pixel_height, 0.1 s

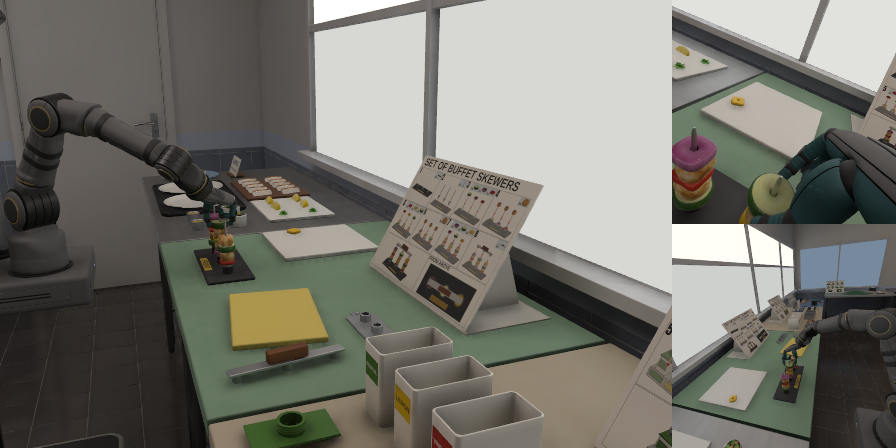R -284 362 1412, -14 90 40, 94 0 33, 25, tips 13 12 105, 12 62 105, 6 37 58. Base. Camera 473, 0 25 97, 100 1 0

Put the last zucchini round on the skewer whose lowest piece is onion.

R220222109500500500502t500499500i500502500m500500500 B500500500
